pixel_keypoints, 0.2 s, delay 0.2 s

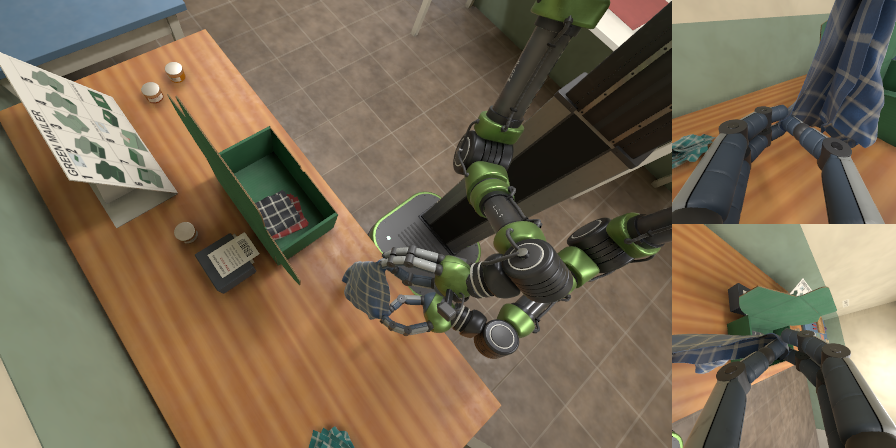R 102 74 593, -93 -20 32, -10 -69 -72, 0, tips 0 -6 146, 12 6 147, -12 3 148. L 120 216 725, -99 11 3, -9 -87 49, 0, tips 0 6 146, 12 -4 147, -12 -4 148. Base. Camera 934, 12 -32 -94

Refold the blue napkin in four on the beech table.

R628552516562547517561534514t500512495i500491496m500490496 L605645458551638469551650462t500488494i500508497m500512495 B500500500
